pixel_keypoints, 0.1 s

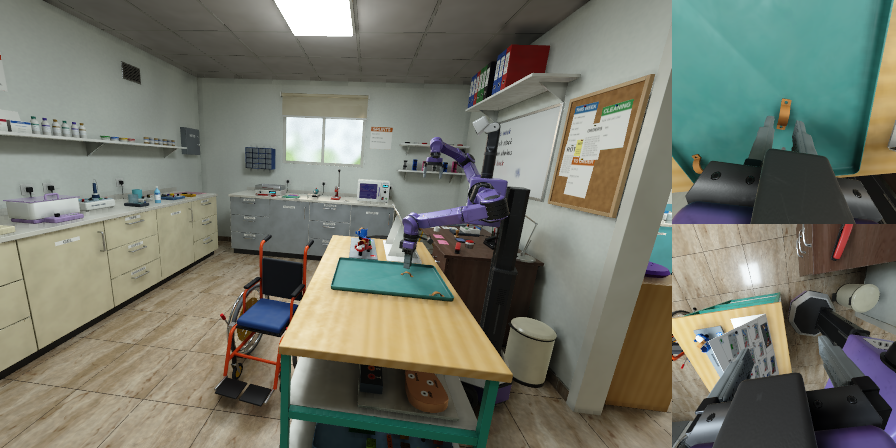R 649 -320 1884, -6 97 22, 100 7 -6, 94. L 344 196 1345, -6 97 22, 43 -17 88, 28. Base. Camera 523, 5 -97 -22

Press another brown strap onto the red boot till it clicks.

R597400500 L573524499571557499569562499 B500500500
